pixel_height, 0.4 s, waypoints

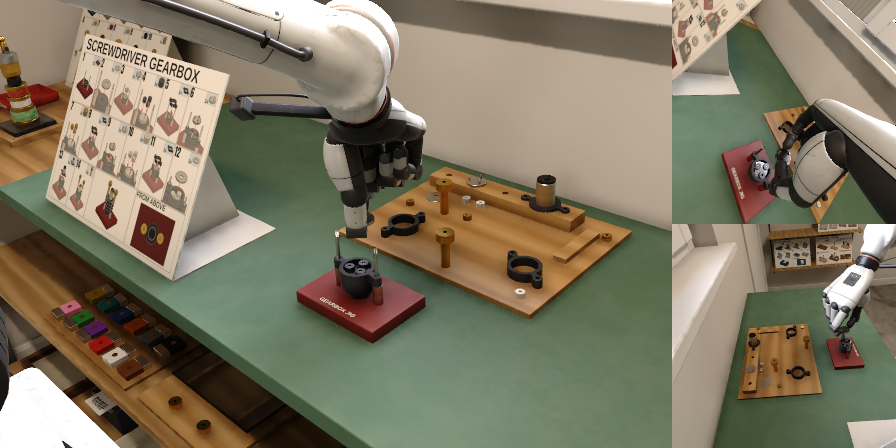R -4 449 809, 1 100 2, 16 -2 99, 13, tips 24 42 155, 25 88 157, 9 64 89, -15 61 80, -31 59 73. Base. Camera 566, -4 49 87, 100 8 0

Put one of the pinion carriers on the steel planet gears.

R355253077498500502487t500504499i501495498m500500501r500500500l501500500
